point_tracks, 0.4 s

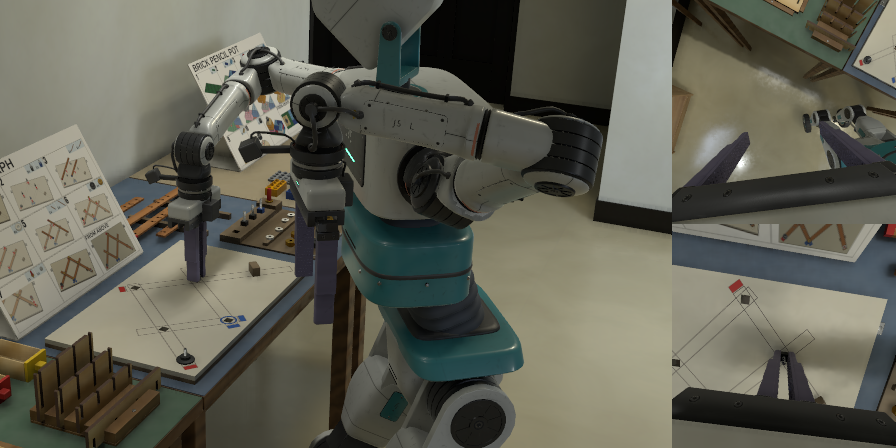R -276 96 2083, -3 92 39, 37 -35 86, 13. L -30 87 1390, -4 92 39, -21 -39 90, 128. Base. Camera 942, 4 -92 -39
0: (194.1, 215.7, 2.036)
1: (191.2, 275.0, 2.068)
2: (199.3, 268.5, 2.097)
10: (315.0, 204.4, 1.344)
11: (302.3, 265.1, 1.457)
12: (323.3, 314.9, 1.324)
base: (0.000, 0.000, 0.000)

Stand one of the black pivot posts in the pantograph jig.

0: (194.2, 217.1, 2.037)
1: (189.3, 277.9, 2.063)
2: (201.1, 268.4, 2.104)
